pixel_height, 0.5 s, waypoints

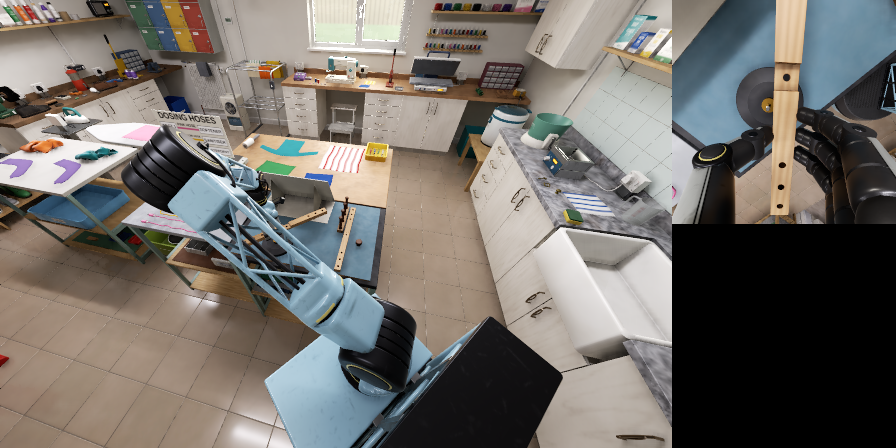R -303 786 692, 5 100 0, 54 -3 -84, 25, tips 0 -25 175, 30 23 178, 0 23 178, -30 23 178. Base. Camera 947, 0 73 68, 100 0 0

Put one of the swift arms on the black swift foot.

R258237117501499500485t500516494i500491497m500492497r500492498 B500500500
